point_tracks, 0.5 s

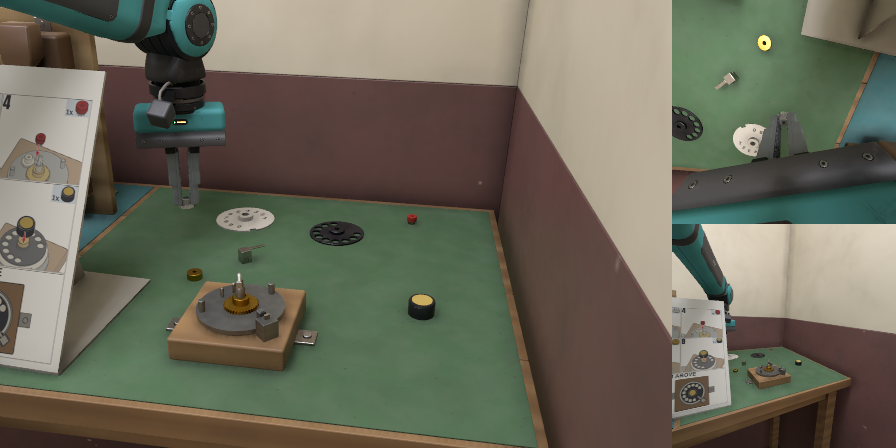R -203 -40 838, -3 91 41, -98 6 -21, 11. Camera 1189, 2 -91 -41
0: (178.3, 105.7, 0.788)
1: (196.6, 192.8, 0.841)
2: (173.2, 194.0, 0.835)

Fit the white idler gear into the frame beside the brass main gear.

0: (204.0, 112.3, 0.643)
1: (221.0, 220.9, 0.686)
2: (200.2, 215.9, 0.697)
